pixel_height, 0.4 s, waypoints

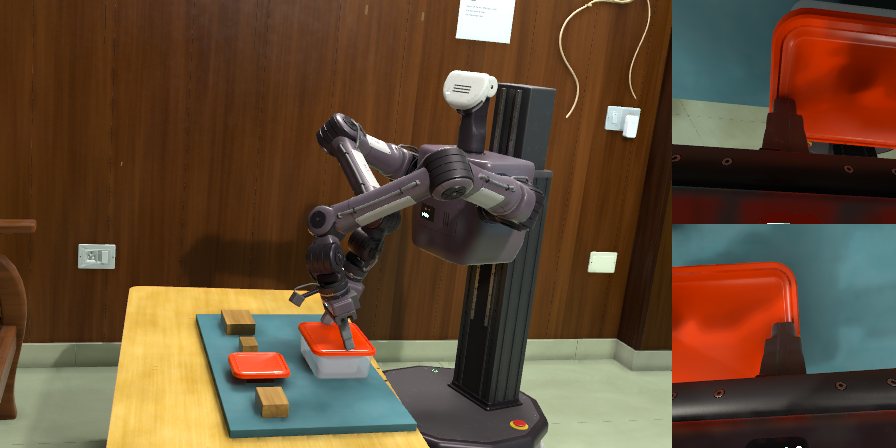R 38 650 1886, -36 93 3, -26 -13 96, 0. L 89 650 1730, 34 94 7, -26 2 96, 0. Base. Camera 751, 2 21 98, 100 -9 0

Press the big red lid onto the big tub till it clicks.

R326318101500500499503 L348343100501500500500 B500500500
